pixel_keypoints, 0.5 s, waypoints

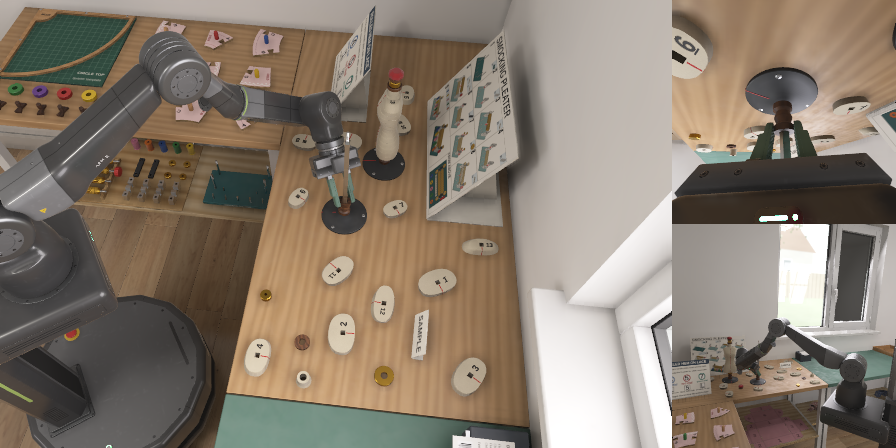R 20 -60 1268, 24 91 33, 92 -32 22, 27. Base. Camera 1096, 1 -54 -84

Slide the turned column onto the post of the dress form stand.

R495394504496469502519458504
